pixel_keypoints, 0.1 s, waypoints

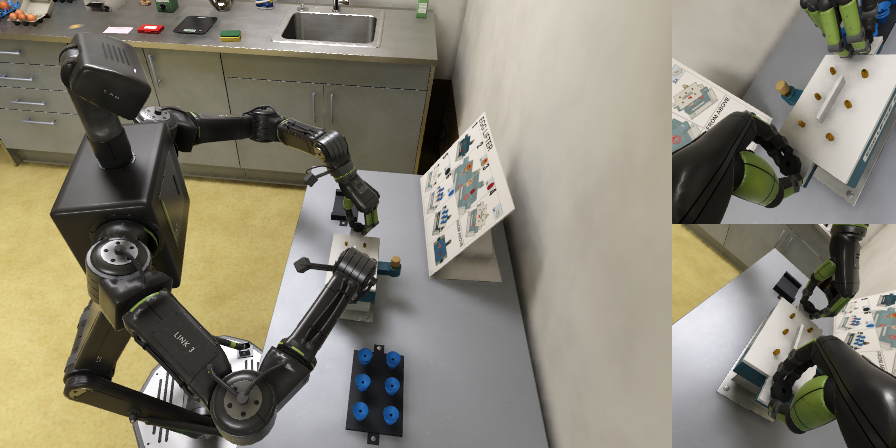R 30 148 1017, -1 71 70, 13 -69 71, 19, tips 15 29 124, 24 62 125, 6 64 125, -10 41 61, -21 40 55. L 60 4 1165, 0 71 71, -80 -43 43, 20, tips 19 -30 124, 21 -69 127, 6 -60 124, -10 -40 61, -21 -39 55. Base. Camera 938, 1 -71 -70

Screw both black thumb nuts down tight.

R515543499511601505514589495t502518494i499491497m500490496r500500497l500500498 L523451499518500495524506500t498479493i501517495m499505497r500500497l501500499 B500500500
